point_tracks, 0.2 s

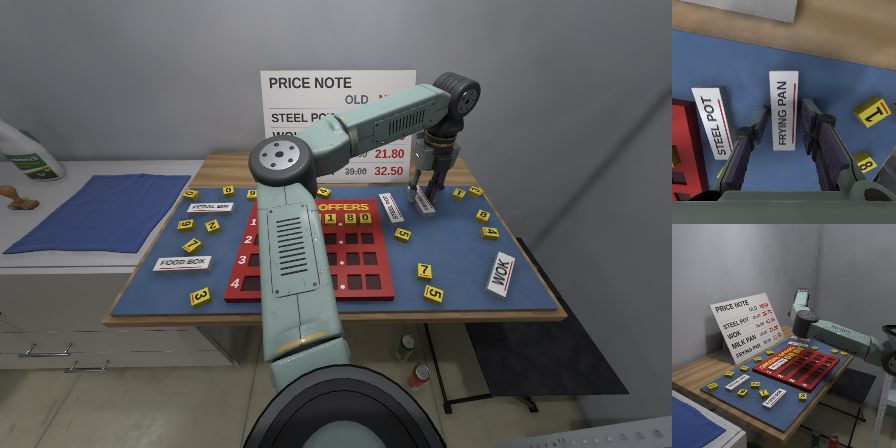R 227 -78 660, 0 69 72, 99 -12 12, 42. Base. Head 4 46. Camera 460, 0 -70 -72
0: (434.0, 152.7, 0.573)
1: (409.8, 194.7, 0.656)
2: (432.1, 192.2, 0.664)
base: (0.000, 0.000, 0.000)
head: (0.076, 0.800)

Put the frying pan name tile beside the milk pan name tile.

0: (433.8, 153.8, 0.575)
1: (409.7, 195.6, 0.658)
2: (432.0, 193.0, 0.666)
